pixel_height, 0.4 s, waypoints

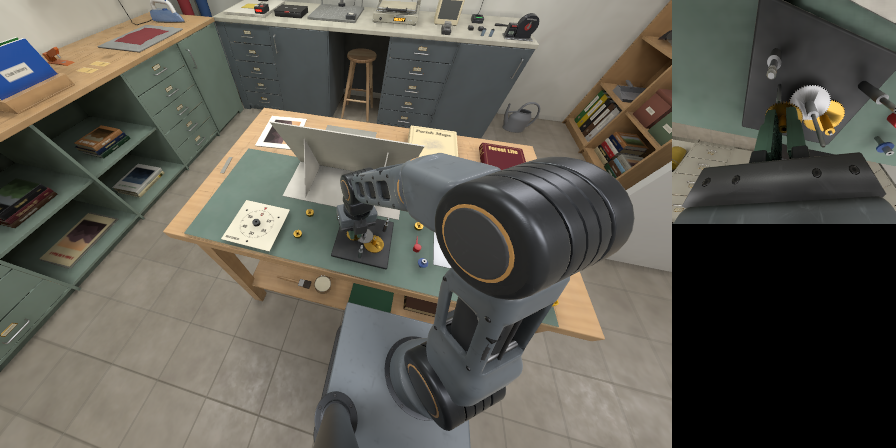R 54 554 352, 1 100 0, 97 -1 24, 10. Camera 630, 0 83 56, 100 0 0

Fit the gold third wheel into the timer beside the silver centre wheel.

R353232066500500500490
